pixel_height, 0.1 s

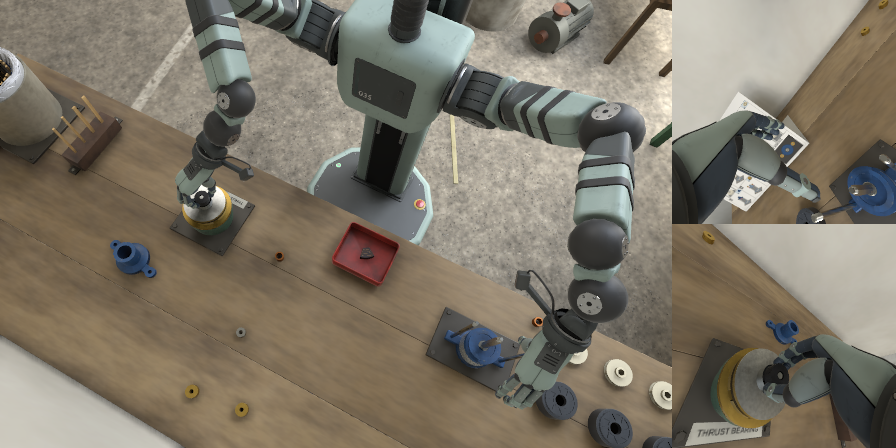R -270 881 422, 0 100 -1, -84 -1 -55, 24, tips 13 20 104, 20 56 105, 6 58 106, -8 36 48. L 316 751 56, 1 100 0, 47 -1 88, 81, tips 13 10 103, 18 -89 104, 3 -89 105, -11 -90 102. Base. Camera 994, 3 92 38, 100 -3 0

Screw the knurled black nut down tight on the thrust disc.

R201197112500492499502t500500500i500502500m500500500r500499500 L512366244 B500500500
